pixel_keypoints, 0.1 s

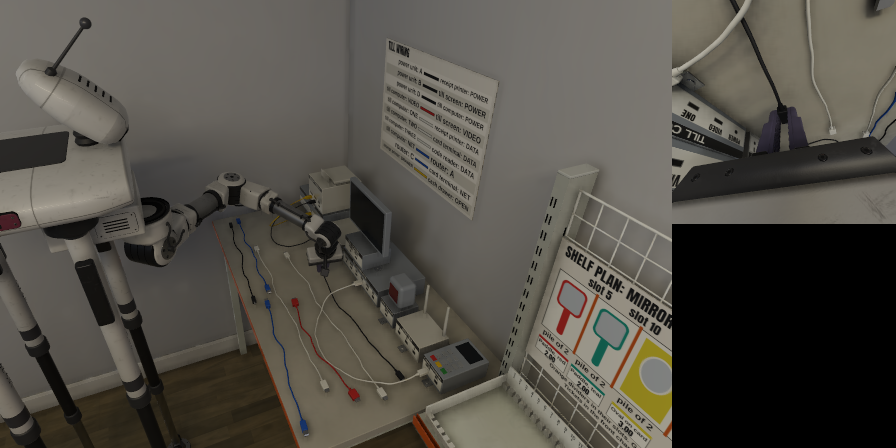R -48 152 1588, -11 54 83, -97 13 -21, 12. Base. Camera 1850, 0 -84 -55

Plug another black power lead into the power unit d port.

R484532505487557504482557508 B500500500
